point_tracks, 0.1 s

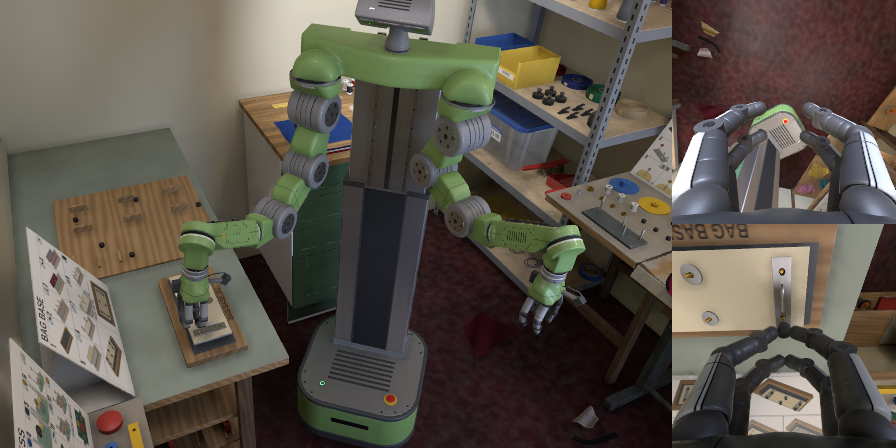R -367 243 1502, -20 83 53, 43 56 -71, 11, tips 18 -13 147, 18 14 147, -18 7 144, -18 -6 144. L 513 245 1520, -4 80 60, -72 39 -58, 40, tips 18 28 147, 18 -28 146, -18 -28 146, -18 28 146. Base. Camera 2031, 4 -80 -60
0: (193.0, 282.5, 1.439)
1: (188.0, 315.2, 1.513)
2: (191.2, 323.5, 1.491)
3: (0.018, -0.013, 0.147)
4: (0.018, 0.014, 0.147)
5: (-0.018, 0.007, 0.144)
6: (-0.018, -0.006, 0.144)
10: (548.1, 284.1, 1.448)
11: (529.8, 324.5, 1.503)
12: (542.0, 313.3, 1.537)
13: (0.018, 0.028, 0.147)
14: (0.018, -0.028, 0.146)
15: (-0.018, -0.028, 0.146)
16: (-0.018, 0.028, 0.146)
base: (0.000, 0.000, 0.000)

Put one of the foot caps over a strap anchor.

0: (193.5, 286.4, 1.446)
1: (189.2, 320.2, 1.517)
2: (191.2, 325.6, 1.502)
3: (0.018, -0.006, 0.144)
4: (0.018, 0.003, 0.142)
5: (-0.018, 0.005, 0.143)
6: (-0.018, -0.004, 0.143)
10: (548.1, 284.2, 1.448)
11: (529.8, 324.7, 1.502)
12: (542.0, 313.4, 1.537)
